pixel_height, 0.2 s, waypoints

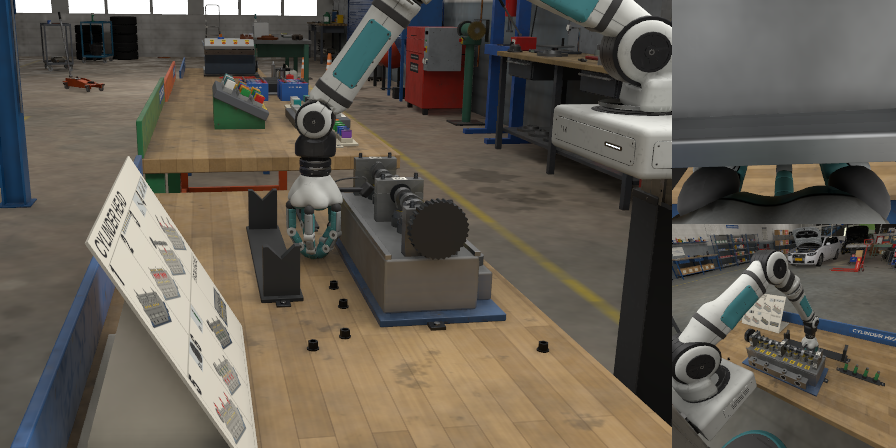R -35 450 1462, 0 100 0, -74 0 -67, 9, tips 0 -13 146, 12 -4 146, 7 10 146, -7 10 146, -12 -4 147. Base. Camera 466, 0 26 96, 100 -1 0

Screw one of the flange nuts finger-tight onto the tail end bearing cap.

R314237039500499500491t500510495i488504493m492489492r508488492l513504492 B500500500
